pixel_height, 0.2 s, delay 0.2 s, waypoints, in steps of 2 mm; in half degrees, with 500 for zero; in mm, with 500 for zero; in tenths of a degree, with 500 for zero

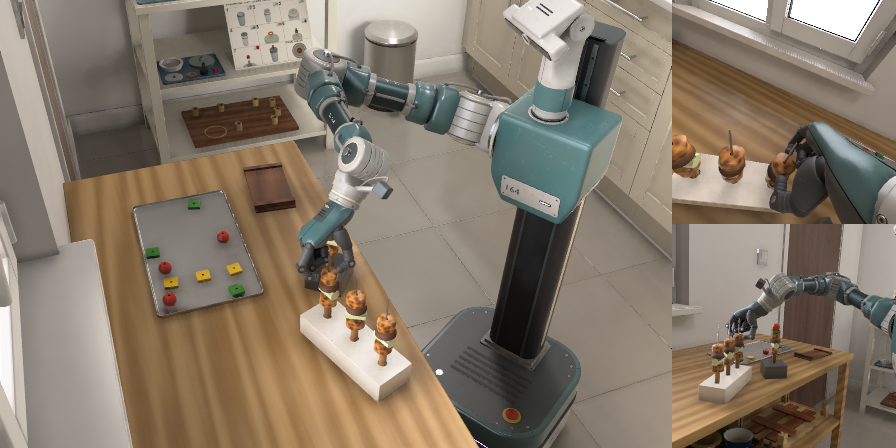R 5 918 972, 14 94 -32, -90 -1 -44, 19, tips 16 23 107, 17 70 109, 6 45 65, -10 42 58, -22 41 52. Base. Camera 1820, 1 63 78, 100 -2 0

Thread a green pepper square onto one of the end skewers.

R325258472500502500507t500496500i500505499m500499506r500499504l500499504 B500500500
